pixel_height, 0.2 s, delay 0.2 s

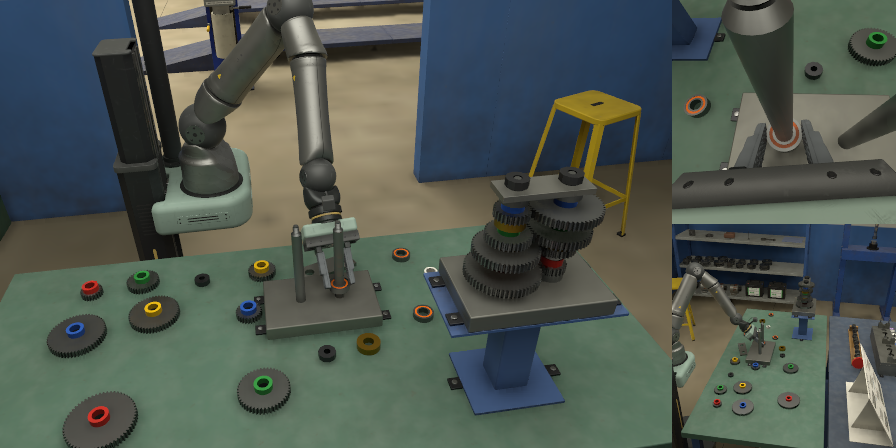R -10 729 900, 18 71 -68, -96 0 -26, 40. Base. Camera 797, -1 55 84, 100 2 0

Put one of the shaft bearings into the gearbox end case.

R338284057500500500490 B500500500
